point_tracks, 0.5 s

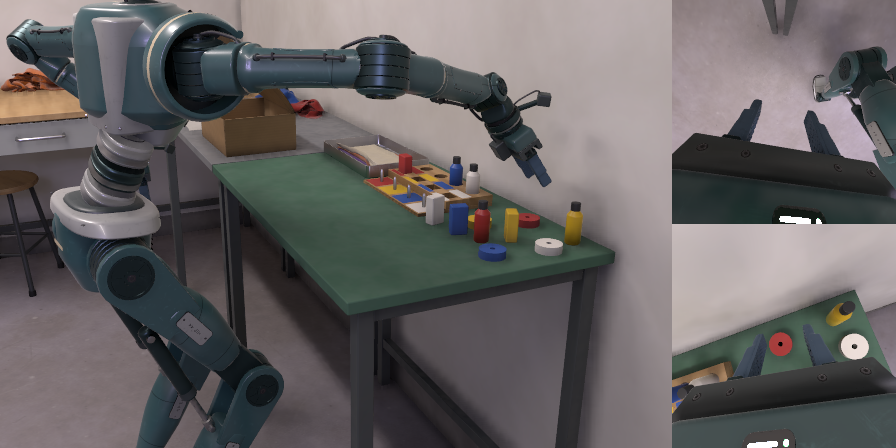R 397 -97 1472, 56 71 42, 25 33 -91, 52. L -492 -53 1935, 10 93 35, 26 32 -91, 60. Base. Camera 1305, -1 -94 -34
0: (507.3, 127.7, 1.422)
1: (526.6, 169.3, 1.505)
2: (544.7, 179.3, 1.440)
10: (137.0, 158.4, 1.893)
11: (146.2, 207.4, 1.899)
12: (145.5, 198.2, 1.972)
base: (0.000, 0.000, 0.000)

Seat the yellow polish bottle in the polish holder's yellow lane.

0: (543.0, 137.3, 1.355)
1: (562.9, 180.7, 1.435)
2: (582.1, 192.5, 1.366)
10: (136.9, 158.3, 1.892)
11: (146.2, 207.3, 1.898)
12: (145.4, 198.2, 1.972)
